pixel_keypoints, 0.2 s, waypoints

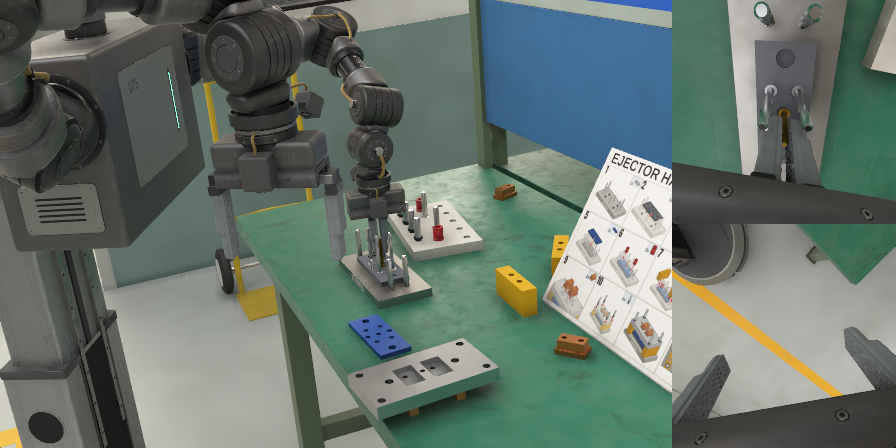R -56 24 928, 12 93 36, 95 0 -31, 110. L 89 45 1745, 12 93 36, 99 -16 8, 6. Base. Camera 1568, -11 -93 -36

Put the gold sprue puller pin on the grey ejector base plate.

R432370500 L537450500547533500538536500 B500500500
